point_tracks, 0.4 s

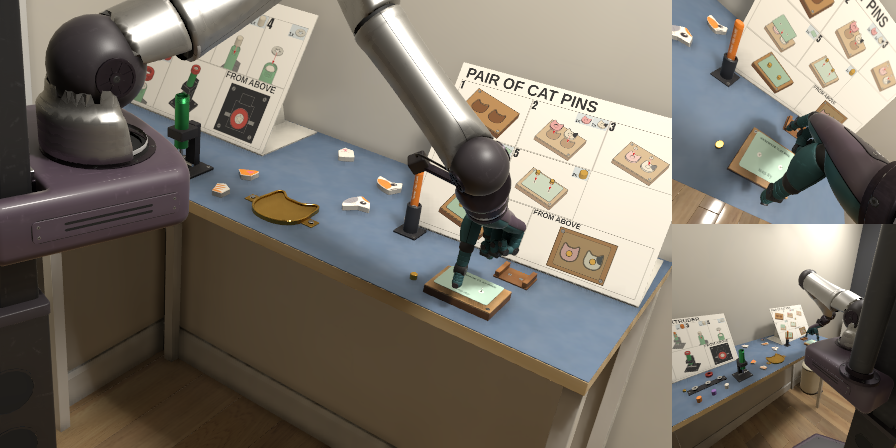R 212 64 1260, -12 88 47, 56 -32 76, 71, tips 15 -11 123, 16 105 124, 6 44 77, -10 40 66, -21 39 60. Base. Camera 675, 11 -88 -47
0: (490.6, 194.9, 1.205)
1: (460.6, 276.0, 1.226)
2: (486.6, 254.4, 1.295)
3: (0.015, -0.011, 0.123)
4: (0.016, 0.105, 0.124)
5: (0.006, 0.044, 0.077)
6: (-0.010, 0.040, 0.066)
7: (-0.021, 0.039, 0.060)
base: (0.000, 0.000, 0.000)

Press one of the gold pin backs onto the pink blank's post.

0: (485.0, 190.7, 1.205)
1: (455.9, 270.8, 1.230)
2: (480.7, 250.7, 1.294)
3: (0.015, -0.004, 0.125)
4: (0.014, 0.098, 0.126)
5: (0.006, 0.044, 0.074)
